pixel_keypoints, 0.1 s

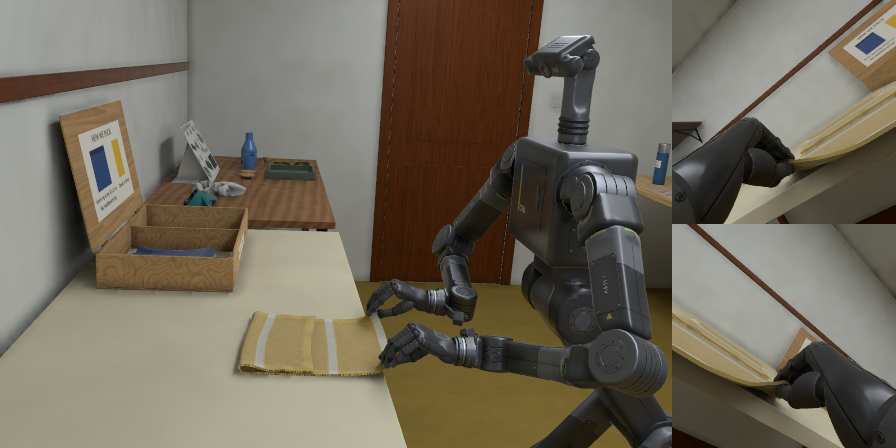R 88 214 1631, -85 52 7, -52 -82 -24, 0, tips 13 42 125, 22 53 126, 3 49 126, -13 47 122, -28 49 109. L 103 275 1385, -85 52 7, 52 82 23, 0, tips 15 -39 125, 22 -52 126, 3 -47 126, -13 -47 122, -27 -49 109. Base. Camera 1447, 5 -97 -24

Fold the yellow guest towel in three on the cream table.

R577591499537634500533624500t508543473i496475487m502486491r500500500l500501500 L599652499552702500546691500t506457475i496527486m503512493r500500500l500500500 B500500500
